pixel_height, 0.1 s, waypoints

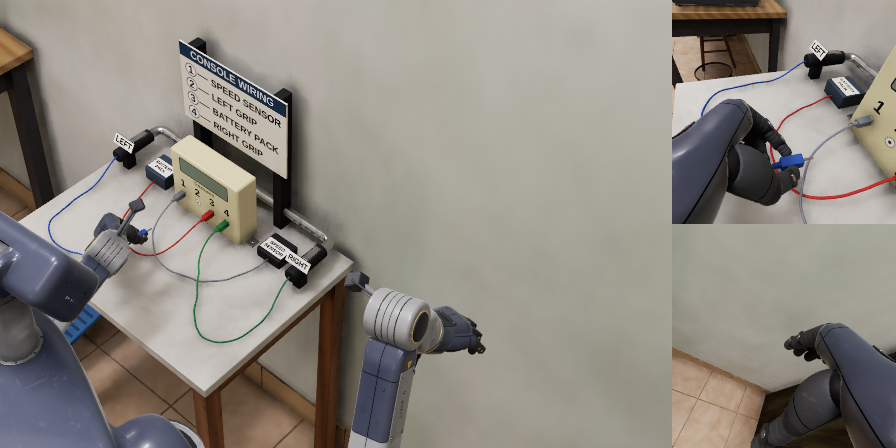R 190 1237 901, 0 100 0, 73 0 68, 96, tips 15 -12 123, 21 106 124, 4 106 125, -13 107 122, -28 104 102. L -349 1588 1457, 46 75 48, 72 0 -69, 3, tips 16 -34 123, 16 -60 124, 7 -44 66, -9 -40 59, -21 -40 54. Base. Camera 1662, 3 73 69, 100 -4 0

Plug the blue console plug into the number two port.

R431358424 L165217075500496500497t501493499i501507499m500500498r499499498l500499499 B500500500
